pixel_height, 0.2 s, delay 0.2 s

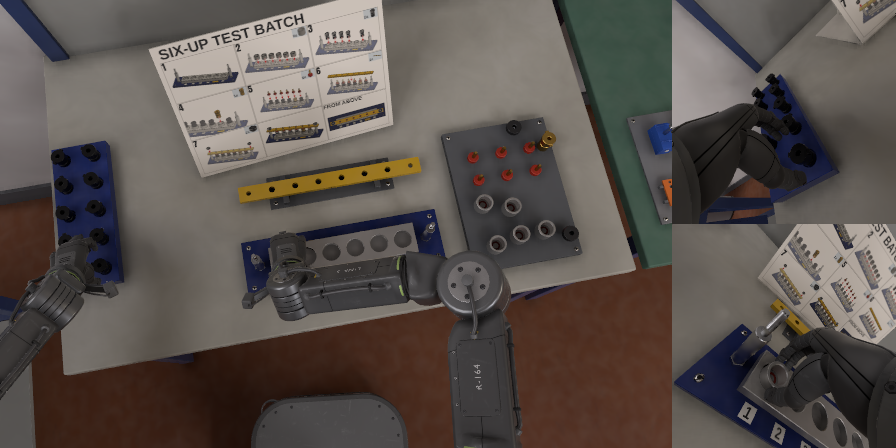R -104 1140 230, 0 100 0, -18 0 98, 30, tips 13 16 105, 21 59 106, 6 58 105, -8 36 47, -18 35 43. L -460 1107 211, 0 100 0, 29 0 -96, 51, tips 13 -7 104, 20 -71 105, 5 -72 105, -8 -33 56, -18 -33 50. Base. Camera 1170, 0 97 25, 100 0 0

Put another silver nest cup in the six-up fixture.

R290256061500500500523t500488500i499514500m500515500r500498504l500499503 L093263064500500500499t500500500i500500500m500501500r500499499l501501499 B500500500
